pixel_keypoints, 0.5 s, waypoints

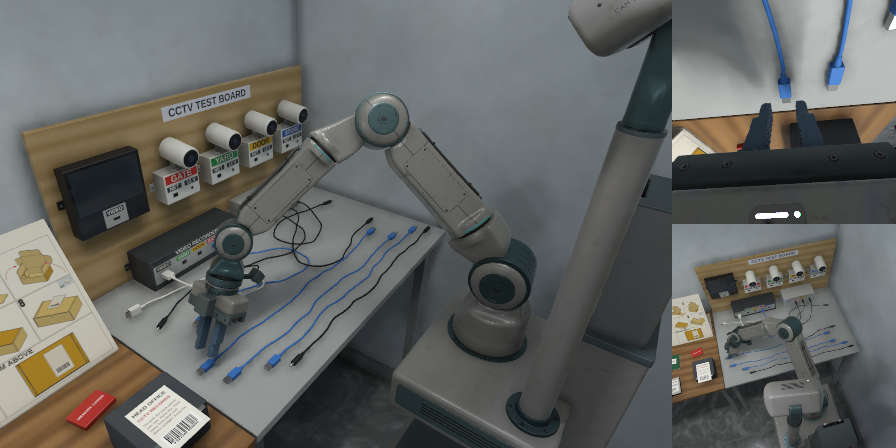R -254 241 890, -27 95 16, 82 32 -48, 25. Base. Camera 717, 3 -86 -51

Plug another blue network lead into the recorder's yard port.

R390620531365695521382711519 B500500500
